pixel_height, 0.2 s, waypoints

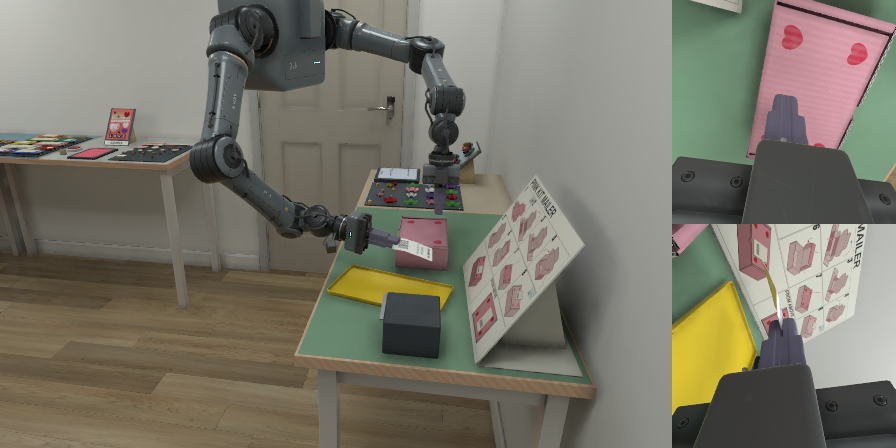R 140 496 1116, 90 11 -43, 10 -99 -4, 0. L 276 469 1272, -2 99 -14, -99 0 14, 0. Base. Camera 605, 0 37 93, 100 1 0

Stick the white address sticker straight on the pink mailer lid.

R397234109500500500500 L438209137
